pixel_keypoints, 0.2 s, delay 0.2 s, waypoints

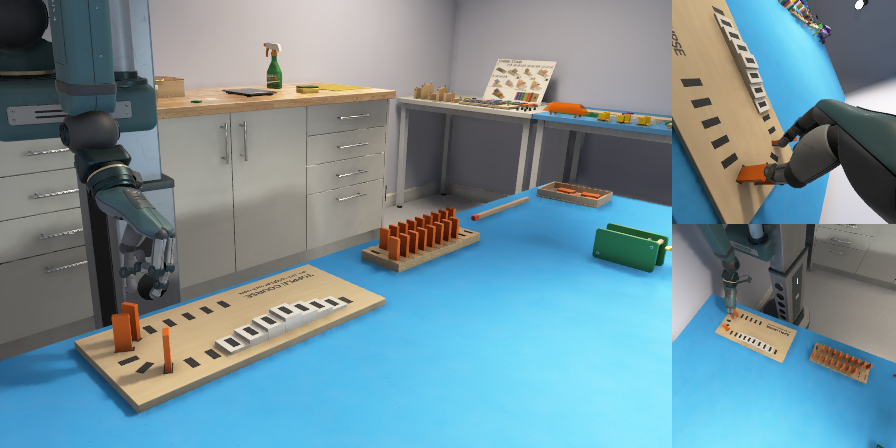R -270 87 804, -11 99 6, 89 13 -44, 17, tips 15 24 124, 15 69 126, 6 43 74. Base. Camera 433, 2 -95 -31

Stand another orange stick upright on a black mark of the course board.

R322465475316586504330595500t500500500i500499500m501500499 B500500501
